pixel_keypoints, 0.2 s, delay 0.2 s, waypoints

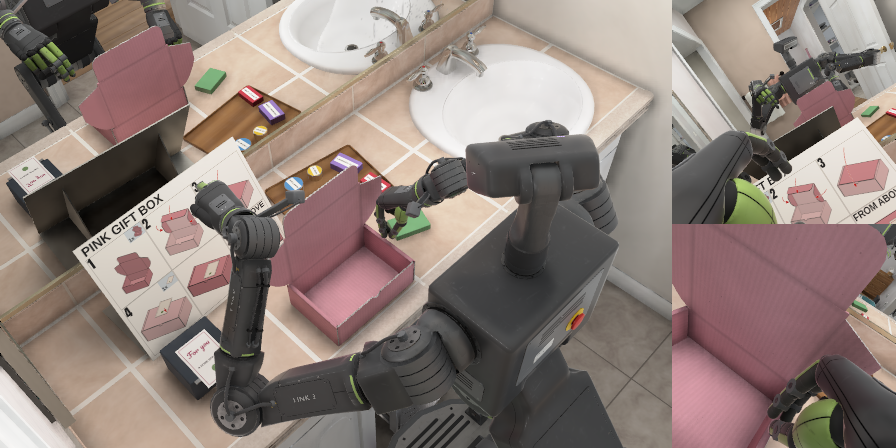R 117 17 1572, -8 74 67, -80 -44 40, 0, tips 15 40 125, 24 53 126, 6 55 126, -10 40 66, -21 39 60. L -213 -25 1347, -16 22 96, 63 78 -8, 50, tips 15 -15 124, 23 -79 125, 6 -79 125, -10 -40 66, -21 -39 60. Base. Camera 1356, -6 -63 -77

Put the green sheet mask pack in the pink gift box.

R584436535586516521556480543t500459500i499537501m500539500r500500500l500500500 L387455500399501500375456500t500500500i500500500m500500500r500500500l501500500 B500500500
